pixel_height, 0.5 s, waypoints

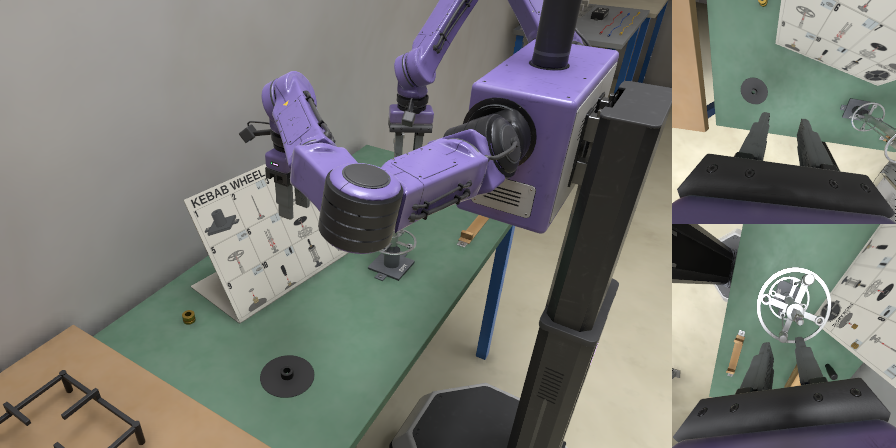R 164 575 1164, -2 100 0, -100 -2 1, 32. L -81 537 886, -1 100 0, 56 0 83, 40. Base. Camera 865, 0 55 84, 100 0 0

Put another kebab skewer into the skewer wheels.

R404128318500512499504 L293205328 B500500500
